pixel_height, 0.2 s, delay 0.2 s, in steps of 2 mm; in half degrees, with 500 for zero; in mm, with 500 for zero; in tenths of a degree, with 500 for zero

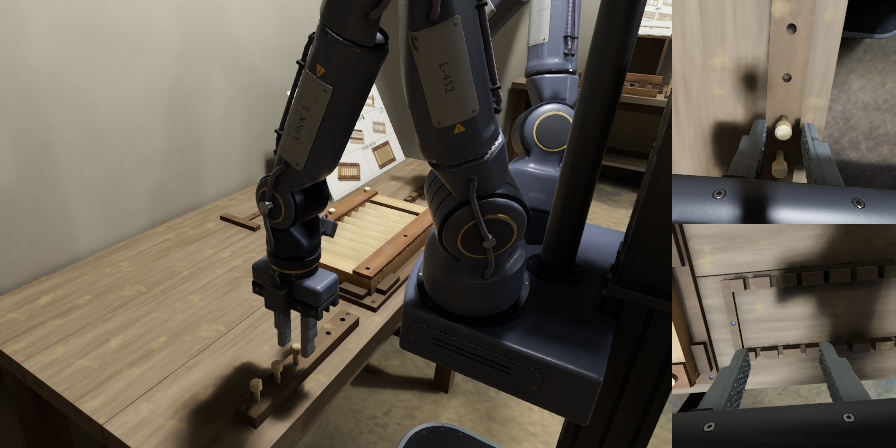R 275 374 1194, 0 100 0, 54 0 84, 60. L -45 458 548, 1 100 0, 84 -1 -55, 30. Base. Camera 1338, 1 44 90, 100 -2 0

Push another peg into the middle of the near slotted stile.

R441148482500500500500 L295343438500500500500 B500500500
